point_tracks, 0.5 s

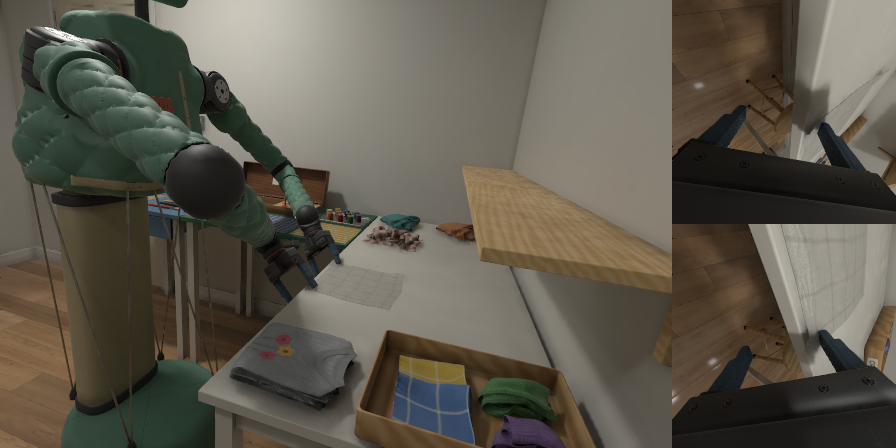R -100 197 1027, 58 81 -12, 68 -56 -47, 93. L -29 151 1225, 37 85 -37, 63 -52 -58, 100. Base. Camera 1213, 8 -96 -25
0: (277.2, 257.2, 1.041)
1: (288.2, 300.2, 1.053)
2: (313.3, 281.9, 1.000)
10: (314.5, 236.7, 1.270)
11: (337.7, 258.9, 1.191)
12: (316.1, 274.7, 1.260)
base: (0.000, 0.000, 0.000)

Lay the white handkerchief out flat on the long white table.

0: (269.1, 257.5, 1.034)
1: (280.7, 300.5, 1.049)
2: (306.1, 282.0, 0.999)
10: (309.0, 236.0, 1.275)
11: (331.5, 258.4, 1.197)
12: (310.3, 273.7, 1.266)
